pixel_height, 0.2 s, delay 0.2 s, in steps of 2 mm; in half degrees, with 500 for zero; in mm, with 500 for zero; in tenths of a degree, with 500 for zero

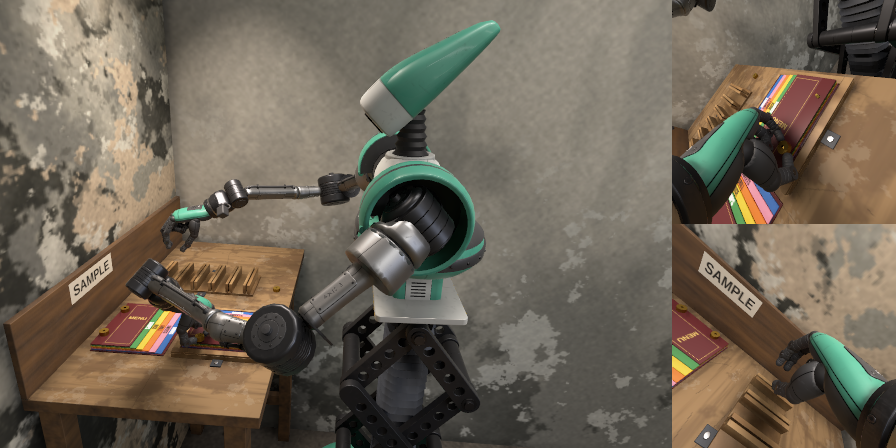R -414 502 1109, -33 94 -5, -93 -34 -13, 21, tips 15 29 125, 24 65 125, 6 65 125, -10 40 66, -21 39 60. L -276 612 835, 0 100 -1, -52 0 -85, 12, tips 19 -28 107, 18 -65 108, 6 -45 63, -10 -42 56, -22 -42 51. Base. Camera 1500, 2 35 94, 100 -6 0

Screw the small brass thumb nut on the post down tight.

R176244499500500500501t500500500i500500500m500500500r500500500l500500500 L198340444501396501499t499500499i500500500m500501508r500502506l501502505 B500500500
